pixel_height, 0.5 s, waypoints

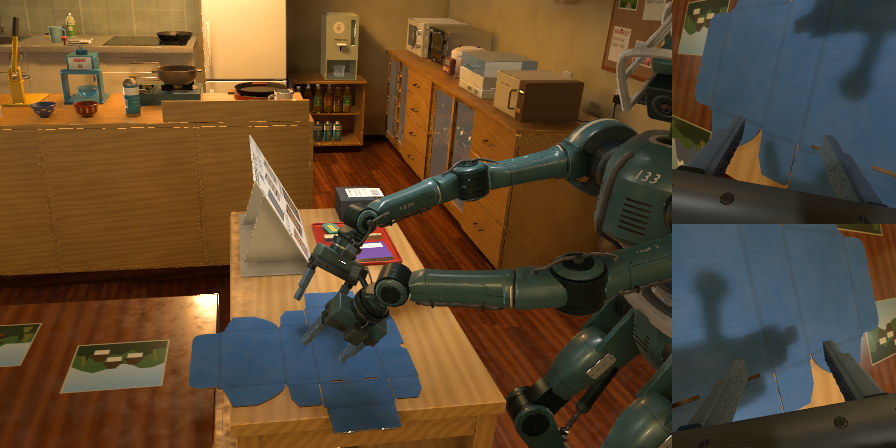R -26 696 1168, -45 81 -38, -84 -53 -13, 76. L -1 691 996, -56 80 23, 83 54 14, 76. Base. Camera 847, 1 40 92, 100 -3 0

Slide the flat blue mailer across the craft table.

R314314120500500500500 L325360119500500500500
